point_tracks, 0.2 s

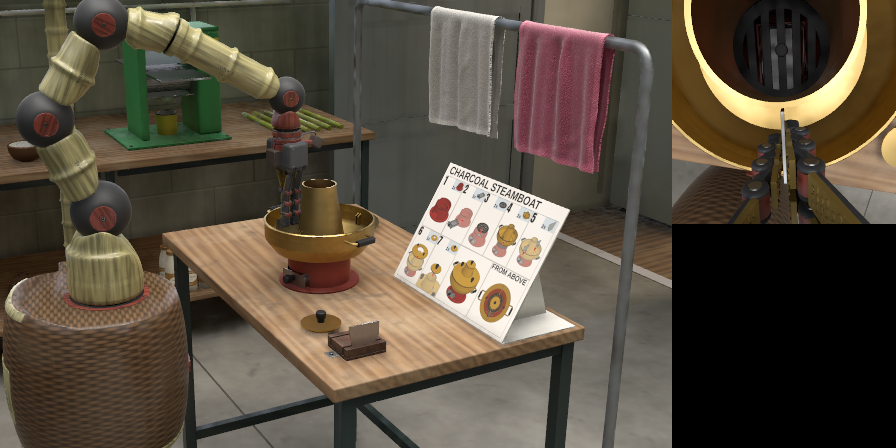R -109 -15 2173, 0 95 32, 64 25 -72, 2. Base. Camera 1620, 0 -95 -31
0: (286.3, 164.9, 2.135)
1: (283.9, 215.1, 2.181)
2: (289.9, 217.5, 2.165)
base: (0.000, 0.000, 0.000)

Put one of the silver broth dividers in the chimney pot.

0: (285.7, 164.0, 2.134)
1: (284.1, 214.3, 2.180)
2: (289.6, 216.4, 2.166)
